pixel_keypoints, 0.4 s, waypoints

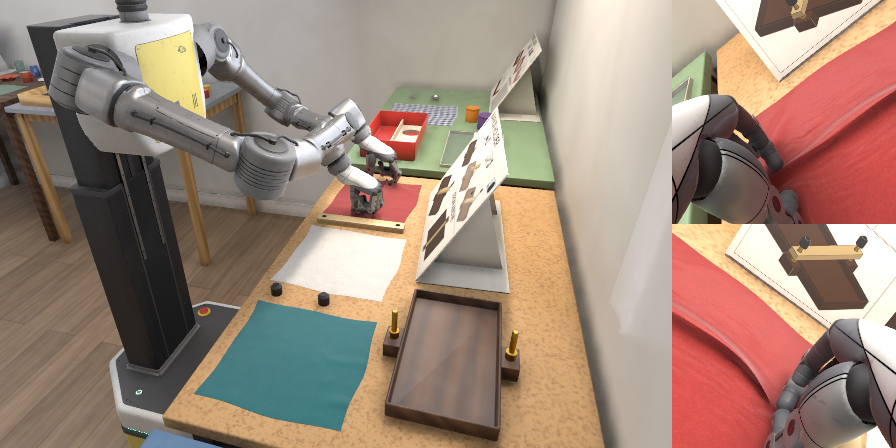R 81 -25 1291, 4 86 50, 96 11 -26, 0, tips 19 42 119, 21 55 119, 7 47 73, -11 43 65. L 137 -121 1448, 4 87 49, -96 -10 26, 7, tips 18 -39 122, 17 -78 123, 7 -47 80, -11 -43 71. Base. Camera 627, -3 -87 -50

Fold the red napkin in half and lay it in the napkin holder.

R529424500525484500532485500t500500503i499501505m500500507r500500506 L544384501540440500546441502t502484495i502516496m500500494r500500495 B500500500
